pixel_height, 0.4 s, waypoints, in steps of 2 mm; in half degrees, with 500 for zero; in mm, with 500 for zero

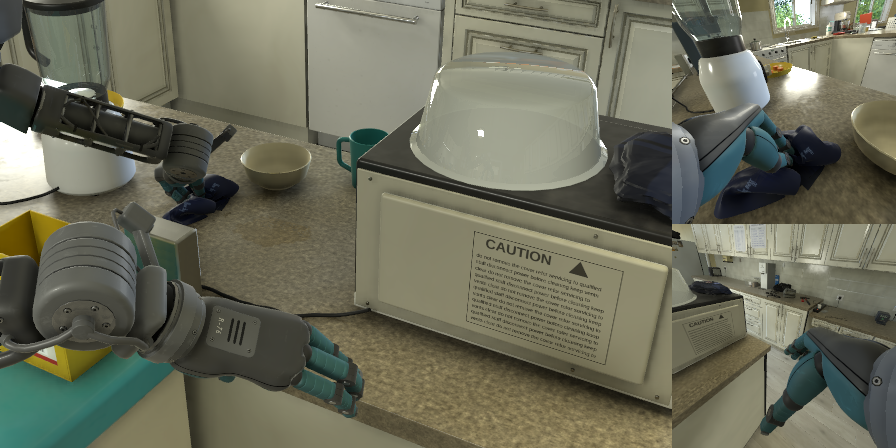R -43 518 618, 19 87 45, 97 -11 -21, 96, tips 15 -12 123, 21 106 124, 4 106 125, -13 107 122. L -255 767 1425, 25 90 37, 74 7 -67, 0, tips 14 -39 125, 22 -50 126, 3 -49 126, -11 -41 118. Camera 1699, 0 50 86, 100 0 0

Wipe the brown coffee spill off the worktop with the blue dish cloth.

R286375591 L193196464500500501501t505464481i496520490m502514492r500498501
